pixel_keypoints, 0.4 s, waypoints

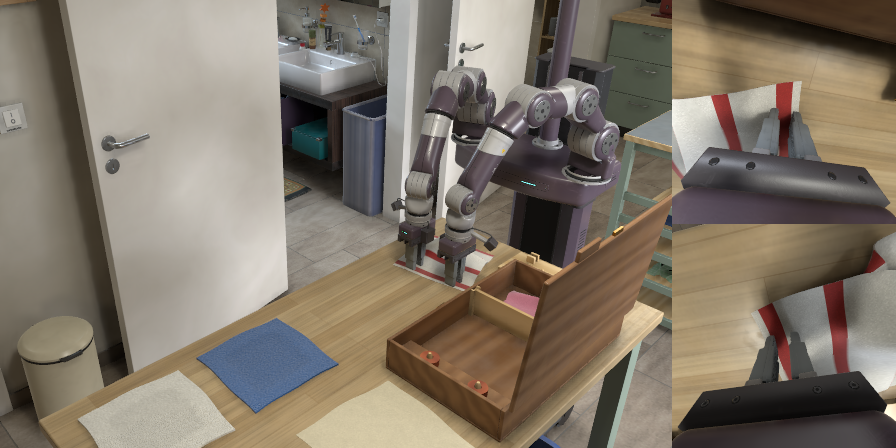R 209 101 1786, -1 88 47, 72 -32 61, 20. L 301 140 1720, -1 88 47, -73 31 -61, 18. Base. Camera 953, 0 -88 -47

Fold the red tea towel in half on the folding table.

R576499498568562498578554498 L616522497607587497616579497 B500501500
